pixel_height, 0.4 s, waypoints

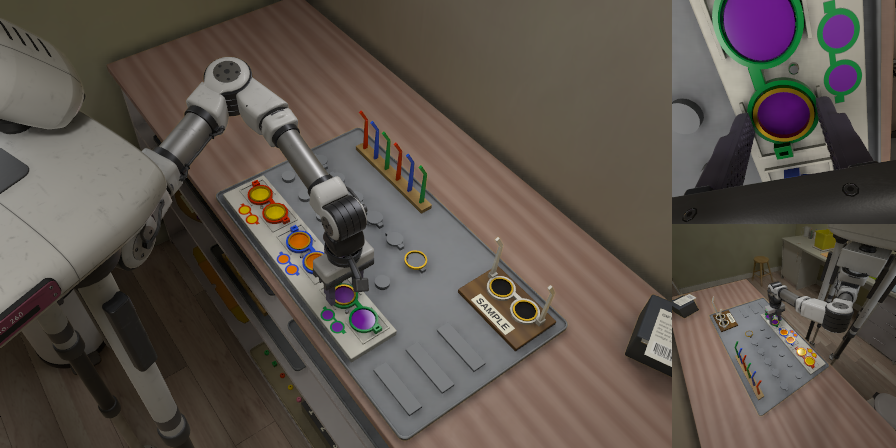R 4 1092 750, 0 100 0, -83 0 -56, 52. Base. Camera 1134, -1 76 65, 100 1 0

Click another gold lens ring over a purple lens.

R343289046500500500484 B500500500
